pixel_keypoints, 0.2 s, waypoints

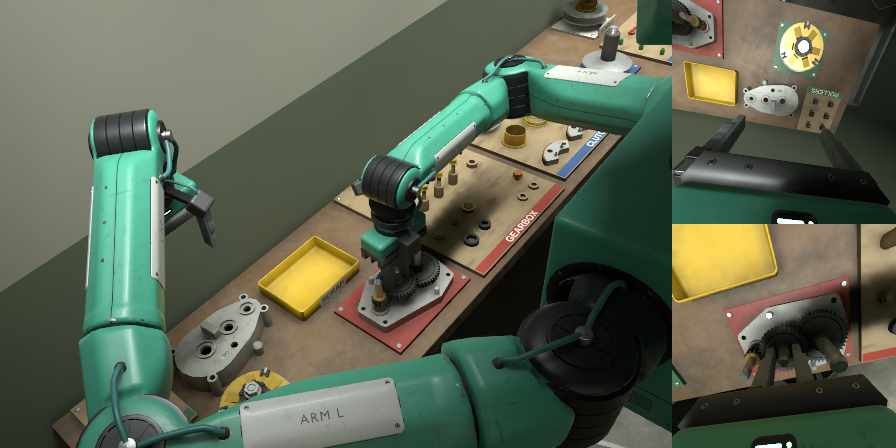R 105 90 1107, 10 74 67, 72 -52 47, 25. L -224 54 896, 10 73 68, -66 56 -50, 110. Base. Camera 880, -10 -73 -67

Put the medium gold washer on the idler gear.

R556500501549589499569564502 L316459502304597500376517501 B499500500
